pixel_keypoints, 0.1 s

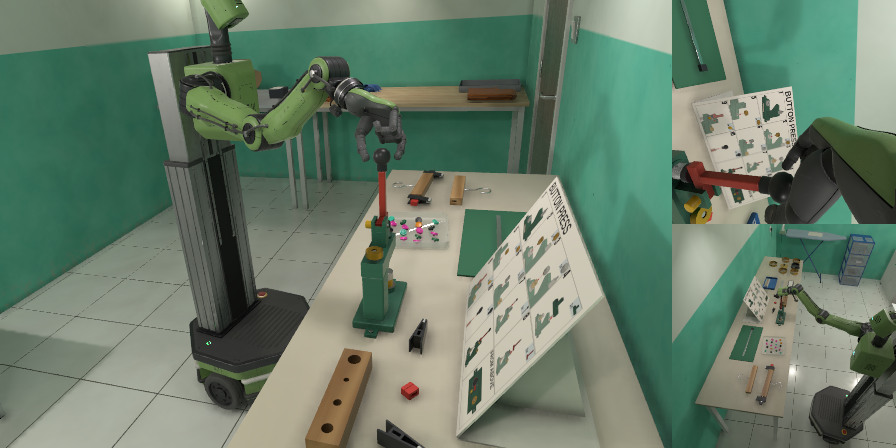R 88 -134 912, -2 92 -39, 99 -4 -14, 29, tips 14 17 124, 15 77 125, 6 44 74, -10 41 66. Base. Camera 574, -6 -91 -41

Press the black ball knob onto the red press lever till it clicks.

R543312497530389497558386496t500500500i500500500m500500500r500500500 B500500500
